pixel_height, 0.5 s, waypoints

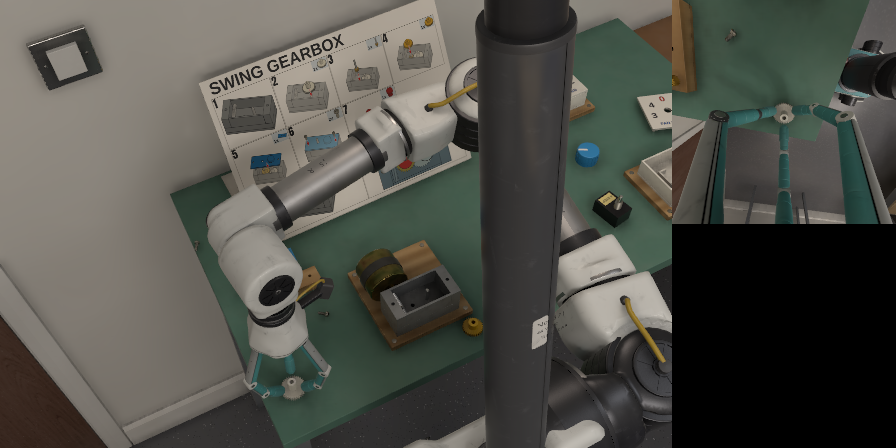R -139 1028 505, 0 100 0, 14 0 -99, 28, tips 0 -20 200, 18 10 200, -18 10 200. Base. Camera 1055, -6 79 61, 100 7 0

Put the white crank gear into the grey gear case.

R291380026500500500491t500505500i495498500m504498500 B500500500
